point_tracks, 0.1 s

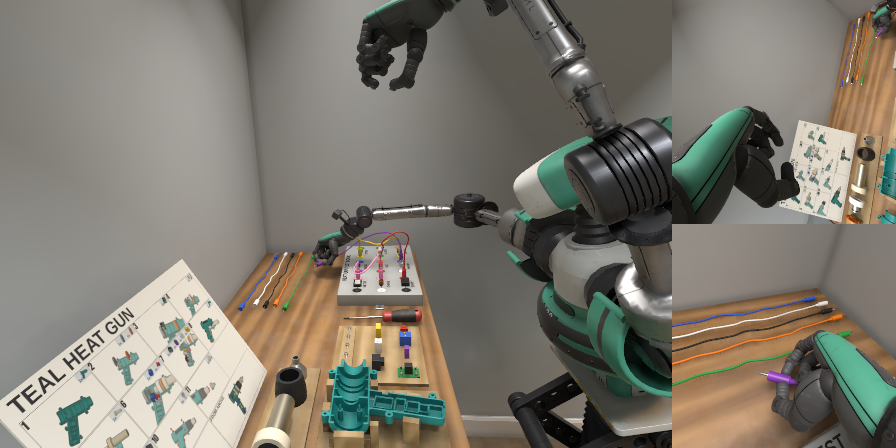R -51 140 1341, -31 95 -9, -67 -16 72, 1, tips 17 34 106, 19 56 108, 7 44 66, -10 41 58, -21 41 53. L 66 -197 592, -31 95 9, 67 28 -69, 13, tips 17 -27 107, 17 -66 107, 6 -44 75, -10 -40 66, -21 -39 59. Base. Camera 536, -5 -96 -27
0: (331.2, 230.9, 1.352)
1: (322.0, 265.6, 1.333)
2: (317.9, 264.1, 1.349)
3: (0.017, 0.034, 0.106)
4: (0.019, 0.056, 0.108)
5: (0.007, 0.044, 0.066)
6: (-0.010, 0.041, 0.058)
7: (-0.021, 0.041, 0.053)
10: (405.9, 9.8, 0.582)
11: (388.1, 90.9, 0.581)
12: (371.6, 89.7, 0.604)
13: (0.017, -0.027, 0.107)
14: (0.017, -0.066, 0.107)
15: (0.006, -0.044, 0.075)
16: (-0.010, -0.040, 0.066)
17: (-0.021, -0.039, 0.059)
base: (0.000, 0.000, 0.000)

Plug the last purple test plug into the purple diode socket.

0: (331.1, 230.9, 1.351)
1: (321.8, 265.5, 1.333)
2: (317.8, 264.1, 1.348)
3: (0.018, 0.038, 0.105)
4: (0.020, 0.052, 0.106)
6: (-0.011, 0.042, 0.059)
7: (-0.021, 0.040, 0.054)
10: (405.7, 9.9, 0.582)
11: (387.9, 91.0, 0.581)
12: (371.5, 89.8, 0.604)
14: (0.017, -0.067, 0.107)
15: (0.006, -0.043, 0.075)
